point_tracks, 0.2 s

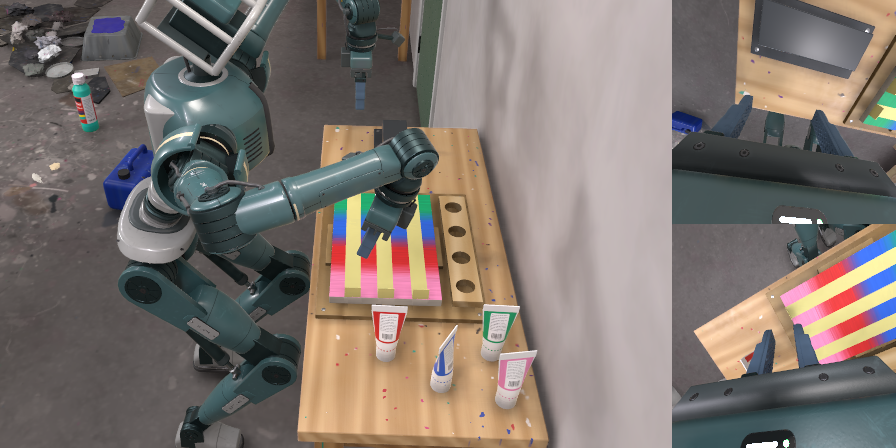R 54 34 1178, -30 67 67, 30 -61 74, 26. L 56 -304 1615, 0 77 64, -2 64 -77, 80. Base. Camera 957, 1 -77 -64
0: (391.6, 193.8, 1.098)
1: (362.8, 251.5, 1.161)
2: (369.9, 234.6, 1.196)
10: (360.2, 46.0, 1.538)
11: (359.1, 104.5, 1.576)
12: (358.8, 83.3, 1.653)
base: (0.000, 0.000, 0.000)

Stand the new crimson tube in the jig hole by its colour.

0: (391.9, 194.4, 1.098)
1: (363.0, 252.0, 1.162)
2: (370.1, 235.1, 1.196)
10: (360.5, 46.4, 1.538)
11: (359.3, 104.9, 1.576)
12: (358.9, 83.6, 1.653)
base: (-0.001, -0.021, 0.018)
